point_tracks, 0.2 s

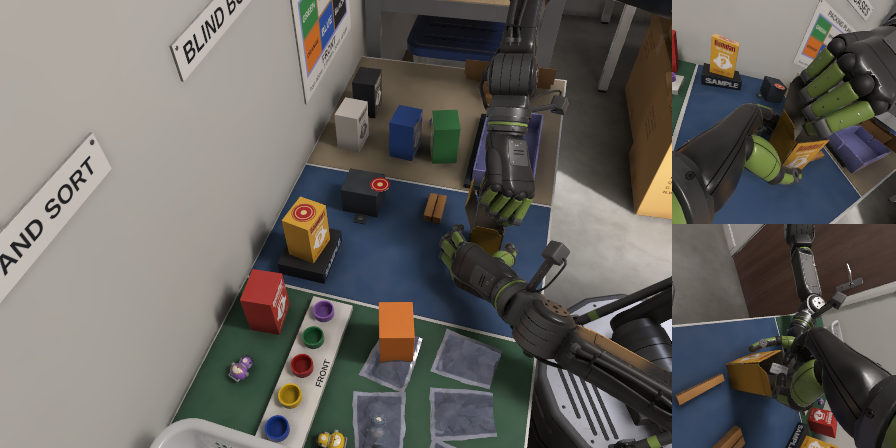R 251 -12 898, -30 70 64, 28 71 -65, 6, tips 17 29 107, 19 57 108, 7 44 68, -10 41 60, -21 40 55. L 250 28 937, 32 -35 88, 92 32 -21, 72, tips 15 -3 124, 21 -90 126, 4 -90 125, -12 -91 122, -27 -93 108. Base. Camera 789, -7 -65 -75
0: (528.1, 158.4, 0.821)
1: (485.5, 210.1, 0.907)
2: (492.9, 221.5, 0.890)
3: (0.017, 0.029, 0.107)
4: (0.019, 0.057, 0.108)
5: (0.007, 0.044, 0.068)
6: (-0.010, 0.041, 0.060)
7: (-0.021, 0.040, 0.055)
10: (475.5, 269.1, 0.831)
11: (509.1, 248.1, 0.927)
12: (456.0, 230.7, 0.947)
13: (0.015, -0.003, 0.124)
14: (0.021, -0.090, 0.126)
15: (0.004, -0.090, 0.125)
16: (-0.012, -0.091, 0.122)
17: (-0.027, -0.093, 0.108)
base: (0.000, 0.000, 0.000)

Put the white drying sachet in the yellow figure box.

0: (528.2, 158.3, 0.821)
1: (485.9, 210.6, 0.906)
2: (492.5, 220.7, 0.891)
3: (0.017, 0.030, 0.106)
4: (0.019, 0.054, 0.107)
6: (-0.010, 0.042, 0.059)
7: (-0.021, 0.040, 0.054)
10: (475.7, 269.0, 0.831)
11: (508.6, 247.8, 0.927)
12: (456.7, 230.7, 0.946)
13: (0.015, -0.006, 0.124)
14: (0.021, -0.088, 0.126)
15: (0.004, -0.088, 0.125)
16: (-0.012, -0.088, 0.122)
17: (-0.027, -0.091, 0.109)
